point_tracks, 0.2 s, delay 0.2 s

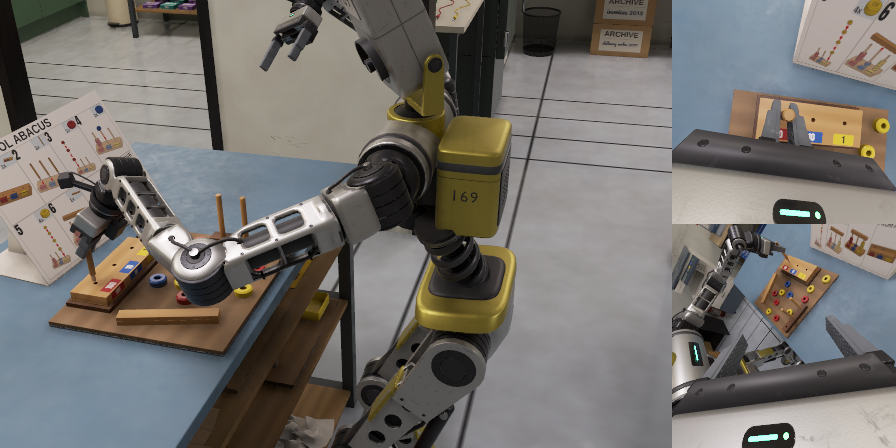R -125 -362 1765, -41 86 -32, -58 3 82, 110. L -478 47 1531, -49 64 59, 37 -46 81, 11. Base. Camera 885, -3 -88 -48
0: (301.3, 16.5, 1.803)
1: (294.1, 52.7, 1.712)
2: (263.4, 64.2, 1.818)
10: (104.9, 206.6, 1.460)
11: (89.7, 243.9, 1.543)
12: (79.7, 251.7, 1.519)
base: (0.000, 0.000, 0.000)

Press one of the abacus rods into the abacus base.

0: (301.3, 16.4, 1.802)
1: (294.1, 52.7, 1.711)
2: (263.4, 64.2, 1.817)
10: (106.0, 207.5, 1.462)
11: (89.1, 246.0, 1.540)
12: (82.6, 251.1, 1.524)
